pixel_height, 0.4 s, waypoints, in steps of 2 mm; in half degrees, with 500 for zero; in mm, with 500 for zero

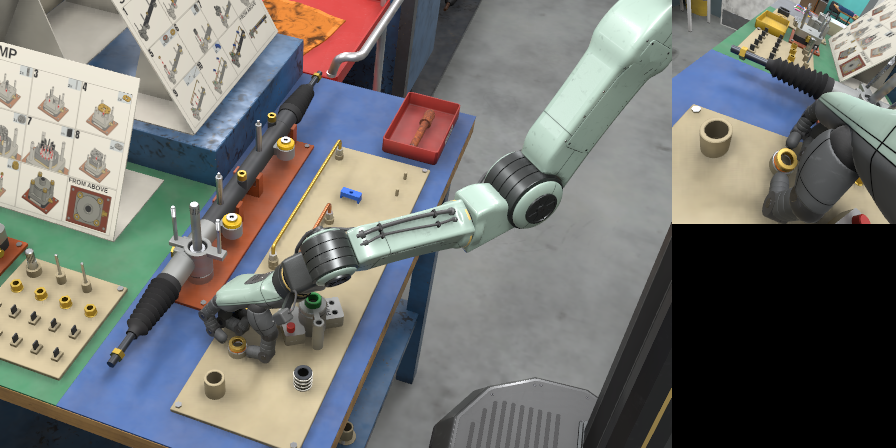R -104 1123 912, -10 98 -18, -86 0 50, 23, tips 22 27 128, 22 85 130, 8 52 89, -13 48 79. Camera 2034, 3 68 74, 100 -5 0

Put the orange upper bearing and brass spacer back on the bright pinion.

R236348456500500500494t500505500i501493500m500500500r500500500
